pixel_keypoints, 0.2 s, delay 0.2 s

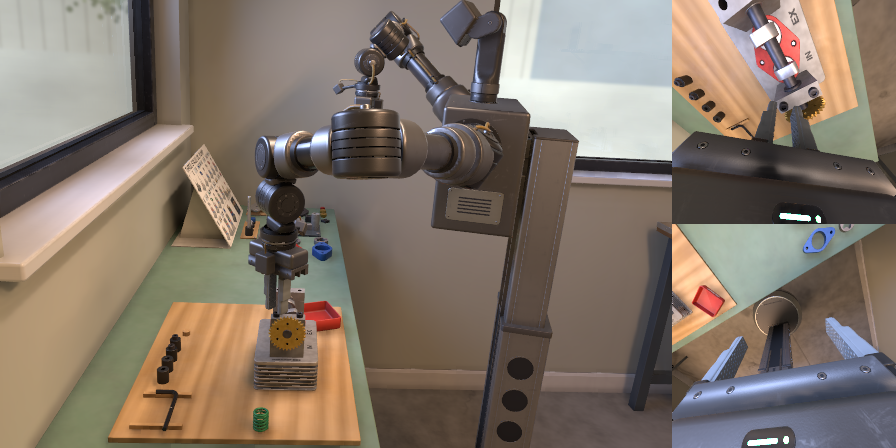R 76 -232 1614, -6 95 30, 22 -28 94, 110. L -113 154 1116, -6 95 30, 79 23 -57, 21. Base. Camera 1533, 6 -95 -30

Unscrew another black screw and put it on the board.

R529308500 L442537502446631500434619504 B500500500
